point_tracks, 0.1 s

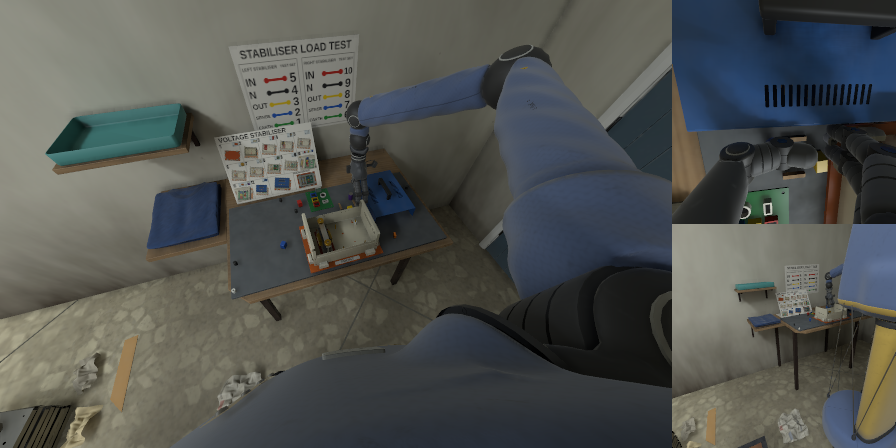R 97 -141 1042, 3 69 72, 21 70 -68, 22, tips 0 22 142, 15 65 178, -15 67 178. Base. Head -17 53. Camera 1582, 0 -60 -80
0: (356.9, 170.4, 0.955)
1: (354.5, 190.0, 1.056)
2: (357.0, 195.5, 1.028)
3: (0.000, 0.022, 0.142)
4: (0.015, 0.065, 0.178)
5: (-0.015, 0.067, 0.178)
base: (0.000, 0.000, 0.000)
head: (-0.300, 0.918)

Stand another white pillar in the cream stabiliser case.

0: (357.8, 161.0, 0.914)
1: (355.3, 182.3, 1.015)
2: (357.9, 187.8, 0.986)
3: (0.000, 0.022, 0.141)
5: (-0.015, 0.066, 0.178)
